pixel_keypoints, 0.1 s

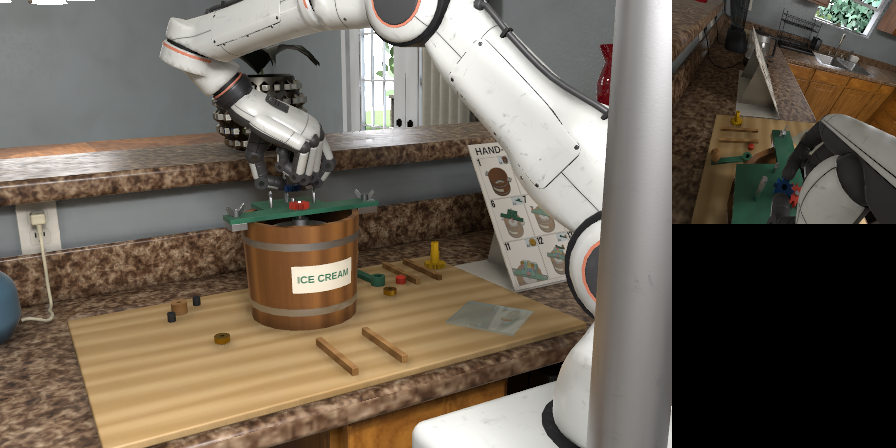R -73 -55 1133, 3 87 50, 100 -2 -4, 10, tips 25 43 154, 25 86 156, 9 64 89, -14 60 79, -31 59 72. Base. Camera 430, -3 -97 -24

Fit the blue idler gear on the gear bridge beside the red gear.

R452354500451452500463452500t500507498i501494497m500500500r500500500l501500500 B500500500
